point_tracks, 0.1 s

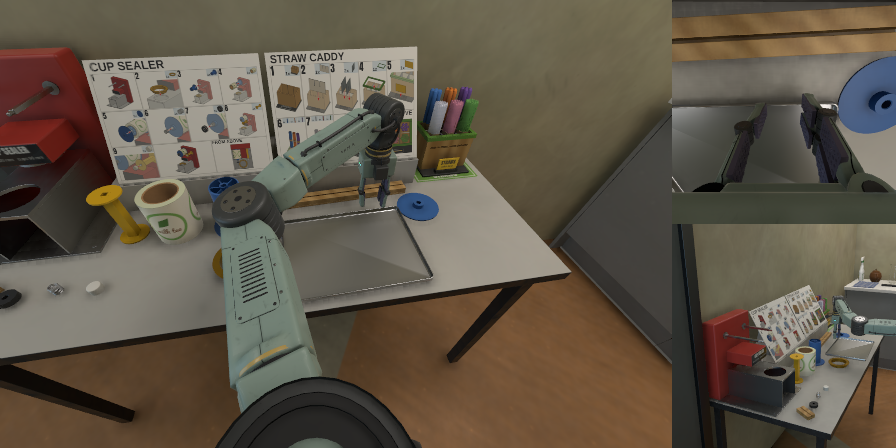R 102 -71 762, 0 69 72, 99 -11 11, 44. Base. Camera 547, 0 -70 -72
0: (375.8, 161.6, 0.675)
1: (360.0, 199.2, 0.758)
2: (382.0, 196.9, 0.765)
base: (0.000, 0.000, 0.000)

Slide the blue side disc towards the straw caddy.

0: (376.4, 161.7, 0.676)
1: (360.5, 199.2, 0.758)
2: (382.4, 196.9, 0.765)
base: (0.000, -0.018, 0.000)
